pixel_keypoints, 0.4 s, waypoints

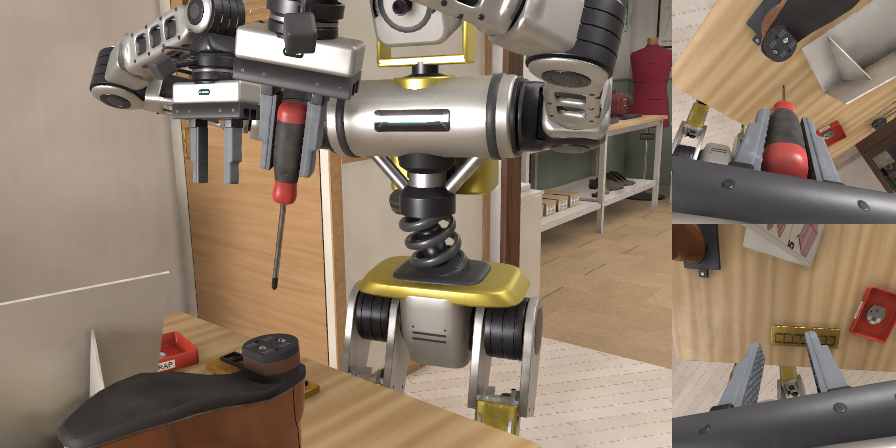R -161 -66 891, -2 100 10, -88 -6 47, 41. L -47 -63 652, -14 91 39, -97 -21 15, 29. Base. Camera 470, -4 -98 -21

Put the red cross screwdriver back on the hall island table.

R423255476457386455394390422 L540258542494403570508419572 B500500500
